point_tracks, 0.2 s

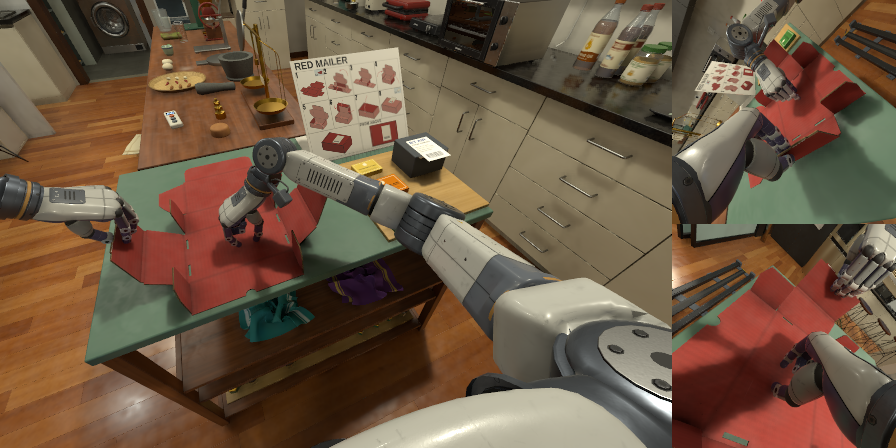R -211 38 644, -1 69 72, -92 29 -28, 14, tips 15 26 124, 15 67 126, 7 43 74, -9 40 66, -21 39 60. L -409 25 530, -2 54 84, -87 40 -28, 0, tips 15 -33 123, 19 -45 123, 4 -47 124, -13 -48 121, -28 -48 109. Base. Camera 1288, 0 -69 -72
0: (232.5, 201.0, 0.557)
1: (253.1, 236.8, 0.649)
2: (238.6, 241.1, 0.640)
3: (0.015, 0.026, 0.124)
4: (0.015, 0.067, 0.126)
5: (0.007, 0.043, 0.074)
6: (-0.009, 0.040, 0.066)
7: (-0.021, 0.039, 0.060)
10: (76.9, 197.7, 0.429)
11: (118.9, 238.2, 0.527)
12: (130.2, 234.0, 0.532)
13: (0.015, -0.033, 0.123)
14: (0.019, -0.045, 0.123)
15: (0.004, -0.047, 0.124)
16: (-0.013, -0.048, 0.121)
17: (-0.028, -0.048, 0.109)
base: (0.000, 0.000, 0.000)

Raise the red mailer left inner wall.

0: (234.1, 204.7, 0.566)
1: (255.0, 239.6, 0.658)
2: (240.0, 244.2, 0.648)
3: (0.016, 0.025, 0.125)
4: (0.015, 0.069, 0.126)
5: (0.006, 0.043, 0.074)
7: (-0.021, 0.039, 0.059)
10: (77.9, 198.2, 0.432)
11: (119.4, 238.5, 0.530)
12: (130.5, 234.3, 0.535)
13: (0.017, -0.050, 0.118)
14: (0.019, -0.039, 0.120)
15: (0.005, -0.042, 0.121)
16: (-0.012, -0.047, 0.121)
17: (-0.027, -0.048, 0.109)
